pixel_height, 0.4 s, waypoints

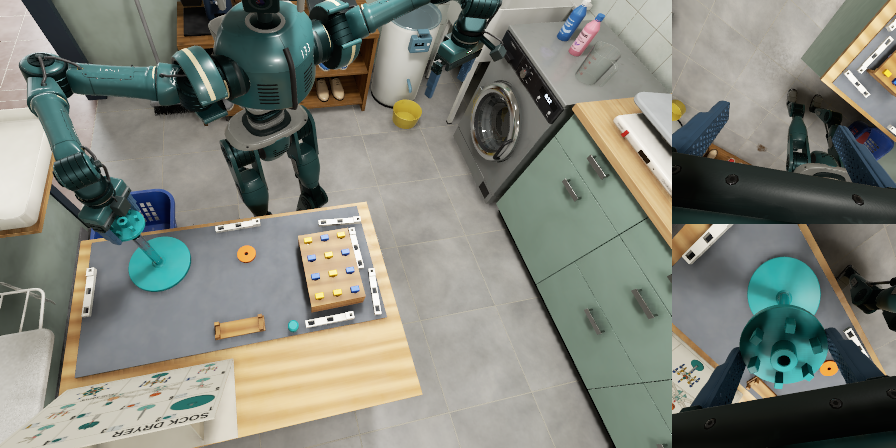R -460 803 427, 0 100 0, 19 0 98, 84. L 331 608 766, 0 100 0, -81 0 -59, 110. Base. Camera 1070, 6 87 49, 100 -7 0

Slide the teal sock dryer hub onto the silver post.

R124223265500500500490 L445083463 B500500500
